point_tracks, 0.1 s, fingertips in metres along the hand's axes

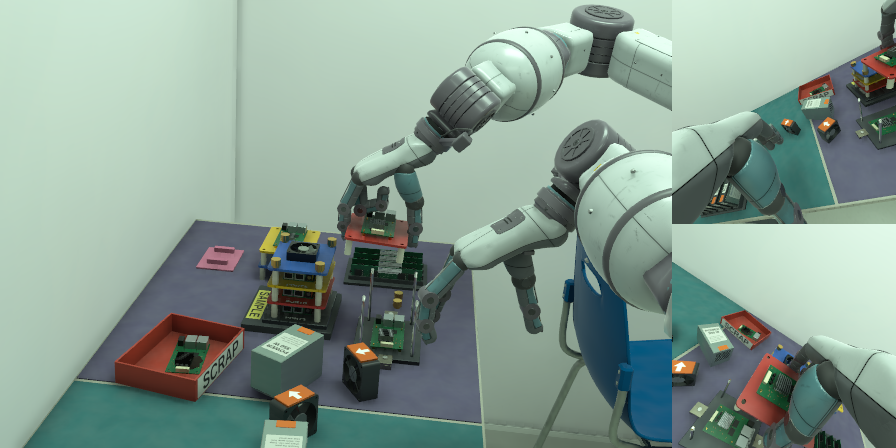R 67 14 1418, -7 93 36, -99 -11 9, 58, tips 22 2 153, 22 107 154, 9 56 80. L 187 127 1129, -5 93 36, 99 0 16, 119, tips 22 14 152, 30 -130 154, 6 -130 154. Camera 695, 5 -93 -36
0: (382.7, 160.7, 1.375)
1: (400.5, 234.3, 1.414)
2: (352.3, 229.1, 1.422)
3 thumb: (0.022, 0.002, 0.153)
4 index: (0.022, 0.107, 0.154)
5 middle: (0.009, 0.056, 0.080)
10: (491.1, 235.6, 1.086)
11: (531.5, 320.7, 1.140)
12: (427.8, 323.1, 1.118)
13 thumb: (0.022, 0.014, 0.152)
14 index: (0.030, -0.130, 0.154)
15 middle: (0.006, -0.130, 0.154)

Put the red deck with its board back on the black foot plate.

0: (395.4, 173.5, 1.350)
1: (409.4, 247.3, 1.391)
2: (369.0, 243.3, 1.396)
3 thumb: (0.022, 0.018, 0.154)
4 index: (0.022, 0.096, 0.155)
5 middle: (0.009, 0.056, 0.079)
10: (491.1, 235.7, 1.086)
11: (531.5, 320.8, 1.140)
12: (427.7, 323.1, 1.118)
